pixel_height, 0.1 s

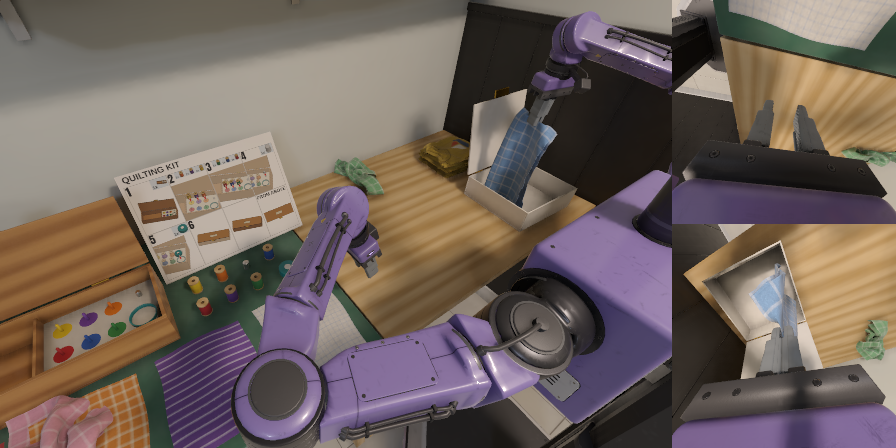R 532 403 858, -3 100 9, -95 0 -32, 4. L 58 578 498, 26 95 17, -57 0 82, 30. Base. Camera 717, -1 67 74, 100 2 0

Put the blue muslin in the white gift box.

R534119314500500500501 L365265139
